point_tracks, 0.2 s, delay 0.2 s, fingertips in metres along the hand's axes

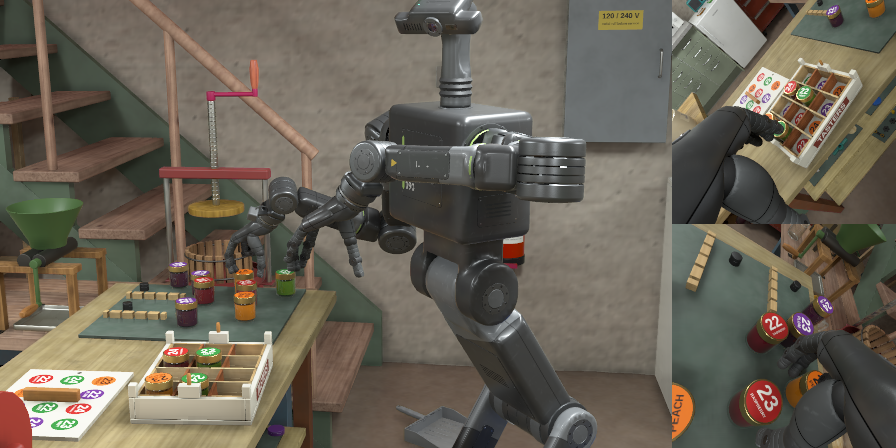R -221 113 2296, 1 97 23, -86 -11 49, 64, tips 15 7 125, 24 87 125, 6 86 126, -10 40 66, -21 39 59. L -13 75 1626, 2 97 23, 87 10 -48, 96, tips 15 12 123, 21 -106 124, 4 -106 125, -13 -107 122, -28 -104 102. Base. Camera 740, -2 -97 -23
0: (243.9, 221.7, 2.268)
1: (259.7, 271.2, 2.275)
2: (231.9, 266.7, 2.317)
3 thumb: (0.015, 0.007, 0.125)
4 index: (0.024, 0.087, 0.125)
5 middle: (0.006, 0.086, 0.126)
6 ring: (-0.010, 0.040, 0.066)
7 little: (-0.021, 0.039, 0.059)
10: (326.5, 198.5, 1.598)
11: (357.1, 269.6, 1.598)
12: (299.6, 261.7, 1.653)
13 thumb: (0.015, 0.012, 0.123)
14 index: (0.021, -0.106, 0.124)
15 middle: (0.004, -0.106, 0.125)
16 ring: (-0.013, -0.107, 0.122)
17 little: (-0.028, -0.104, 0.102)
base: (0.000, 0.000, 0.000)

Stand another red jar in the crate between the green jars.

0: (243.4, 222.1, 2.266)
1: (259.3, 271.6, 2.274)
2: (231.3, 267.1, 2.315)
3 thumb: (0.016, 0.007, 0.125)
6 ring: (-0.010, 0.040, 0.065)
7 little: (-0.022, 0.040, 0.059)
10: (326.5, 198.4, 1.598)
11: (357.2, 269.5, 1.598)
12: (299.6, 261.7, 1.654)
